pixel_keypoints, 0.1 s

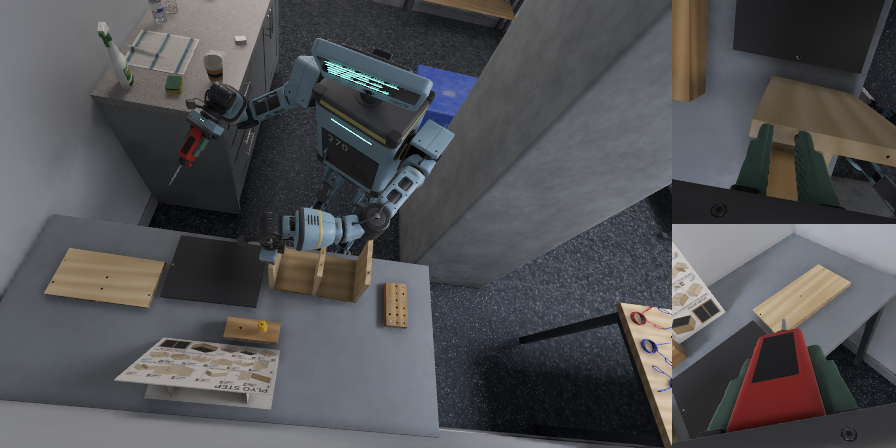R -494 -254 1090, -56 82 12, -80 -57 17, 42. L -220 113 1093, -15 49 86, 12 -85 51, 20. Base. Camera 2058, 15 -47 -87

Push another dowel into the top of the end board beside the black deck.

R372342497359393498348381497 L434528512436541513434561508 B500500500
